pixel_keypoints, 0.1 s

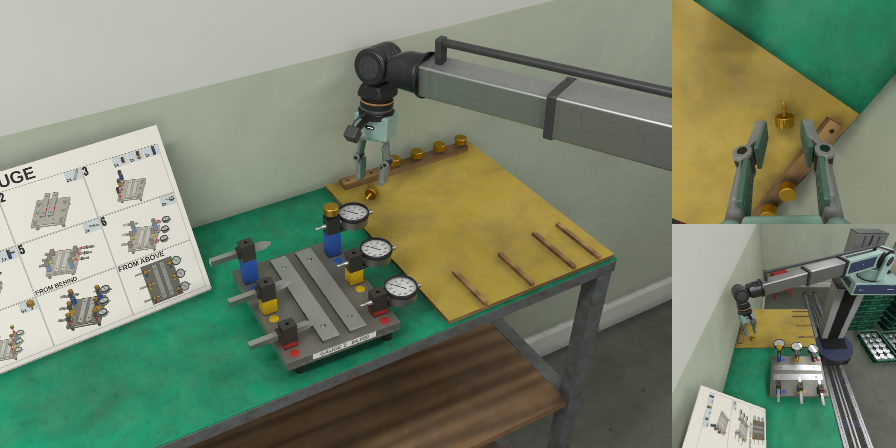R 71 -98 1557, -4 86 50, -88 -26 39, 36. Base. Camera 926, -3 -80 -60

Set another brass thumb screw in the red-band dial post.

R538348504 B500500500
